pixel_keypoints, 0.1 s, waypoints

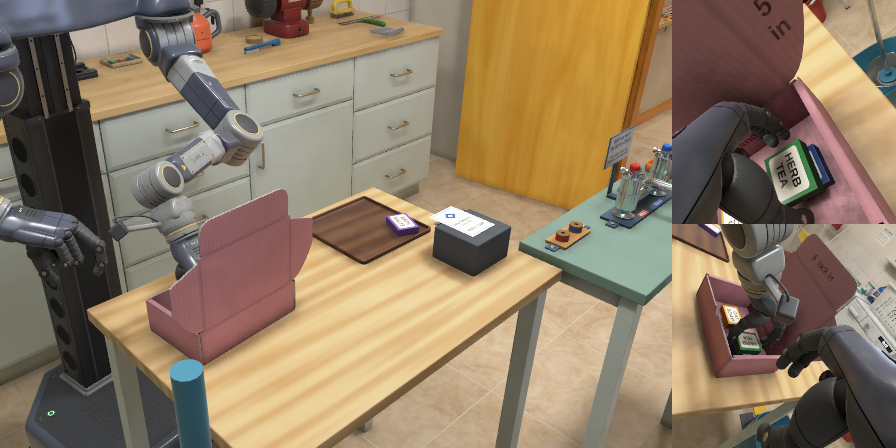R -412 75 1056, 25 83 50, 96 -29 0, 57, tips 15 10 124, 24 83 125, 6 82 125, -10 40 66, -21 39 60. L -232 157 1165, -1 88 48, -74 -33 59, 73, tips 15 -3 124, 24 -90 126, 7 -91 125, -10 -41 62, -22 -40 56. Base. Camera 741, 1 -88 -48

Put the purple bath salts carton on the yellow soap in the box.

R206474500218578500263559500t500500500i500501500m500500500r500500500l500500500 L361545500350615501385649499t500500500i500500500m500500500r500500501l501501503 B500500500
